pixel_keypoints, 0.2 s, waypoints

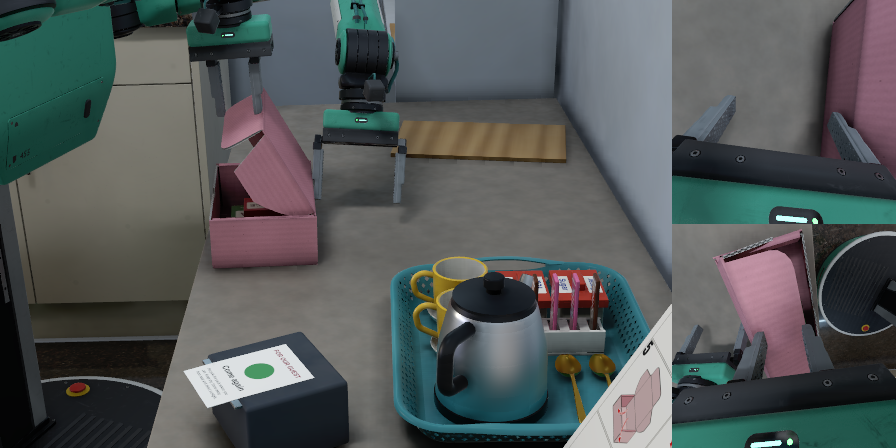R -135 -165 1507, 8 91 41, -100 7 5, 41. L 32 -45 1602, -5 100 -1, -100 -5 2, 106. Base. Camera 1460, -3 -91 -41

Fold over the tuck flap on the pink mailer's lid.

R387247515425365513380374514 L523335499475452499563460499 B500500500
